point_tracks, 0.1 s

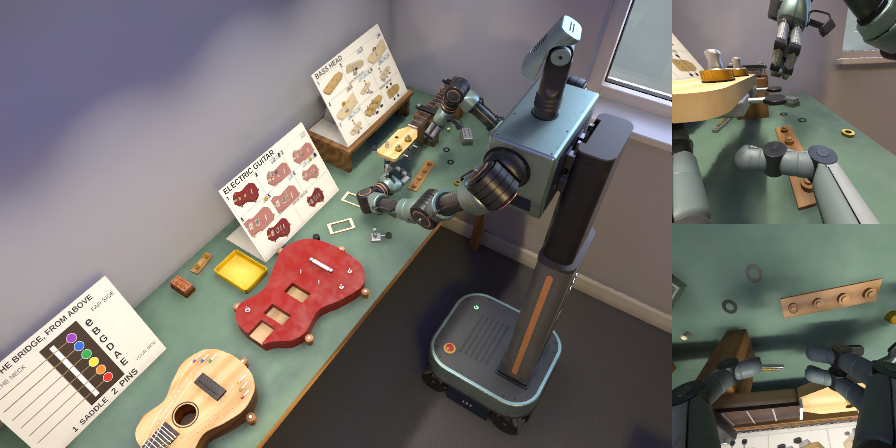R 369 -334 2112, -21 53 82, -62 58 -54, 41, tips 0 -30 130, 12 29 130, -12 28 130. L 271 -207 2069, 68 -54 50, 73 54 -42, 56, tips 0 -28 106, 12 -103 129, -12 -100 131. Base. Camera 1497, -6 -67 -74
0: (444.1, 112.7, 2.014)
1: (436.6, 130.9, 2.129)
2: (428.2, 138.9, 2.096)
3: (0.000, -0.030, 0.130)
4: (0.012, 0.029, 0.130)
5: (-0.012, 0.028, 0.130)
10: (387.7, 183.5, 2.009)
11: (416.4, 172.4, 2.053)
12: (400.2, 162.1, 2.085)
13: (0.000, -0.028, 0.106)
14: (0.012, -0.103, 0.129)
15: (-0.012, -0.100, 0.131)
base: (0.000, 0.000, 0.000)

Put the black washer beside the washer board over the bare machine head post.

0: (448.8, 120.8, 2.046)
1: (445.3, 140.1, 2.157)
2: (437.2, 148.6, 2.125)
5: (-0.012, 0.029, 0.130)
10: (387.5, 183.1, 2.008)
11: (416.3, 172.4, 2.052)
12: (399.8, 161.6, 2.084)
14: (0.012, -0.108, 0.124)
